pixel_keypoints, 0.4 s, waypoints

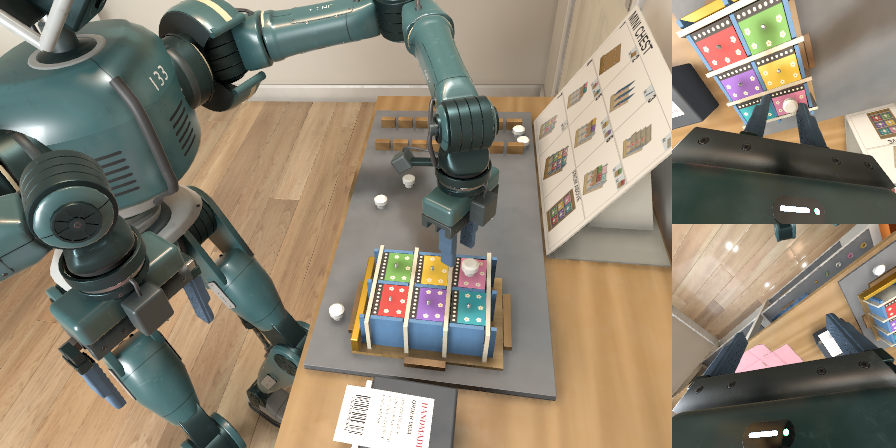R -182 132 551, 11 73 68, 60 -60 54, 110. L 177 35 766, 11 73 67, 69 -55 47, 37. Base. Camera 706, -11 -73 -68

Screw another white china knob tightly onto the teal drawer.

R279574500 L591444502588519512595561492 B500500500
